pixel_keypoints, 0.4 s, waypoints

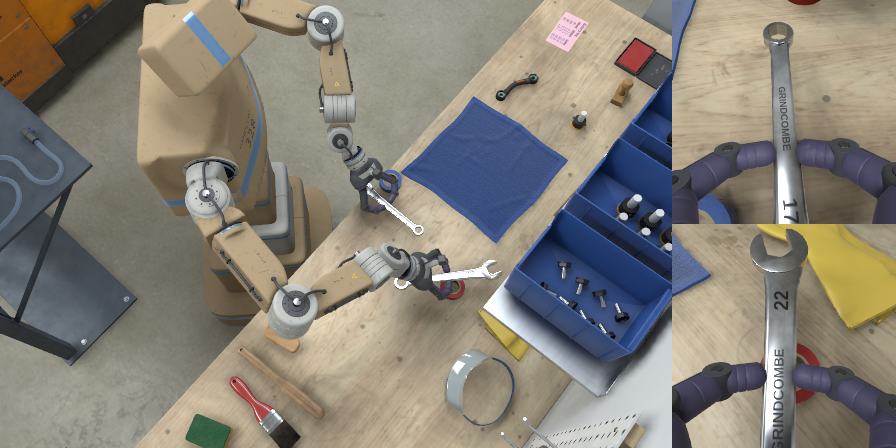R 282 134 1589, 74 20 65, 8 93 -37, 17, tips 0 -20 130, 0 14 131. L 139 -46 1697, 55 73 40, -71 66 -23, 12, tips 0 16 130, 0 -13 130. Camera 1609, -5 -37 -93

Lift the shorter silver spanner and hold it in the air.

R587580504616578504618591507t500514491i500476482 L532409486551468486556461484t500484490i500524483
